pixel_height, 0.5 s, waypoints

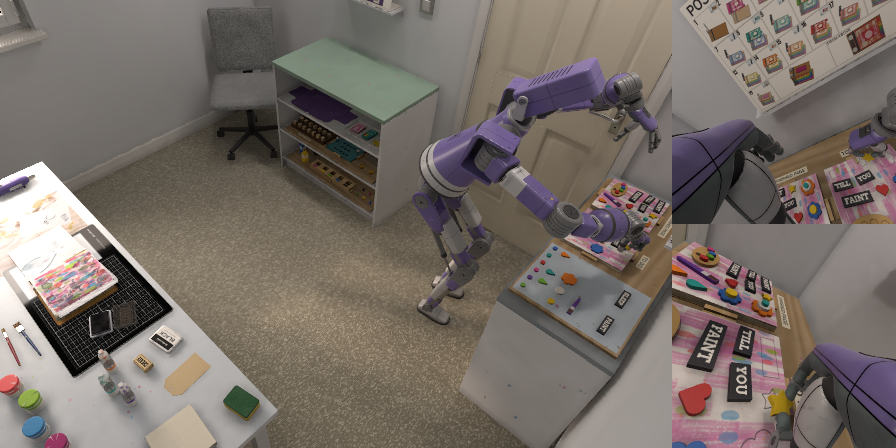R 1117 1379 1205, -1 100 0, 95 1 32, 7, tips 18 31 106, 18 62 108, 6 45 63, -10 42 56. L 1086 1041 1419, 0 100 0, -84 0 54, 96, tips 15 12 123, 21 -106 124, 4 -106 125, -13 -107 122. Base. Camera 1440, 1 72 70, 100 -1 0

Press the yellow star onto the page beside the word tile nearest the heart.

R628251043500498499493t500504498i500495497m500500500r500500500 L633143399500500500500 B500500500
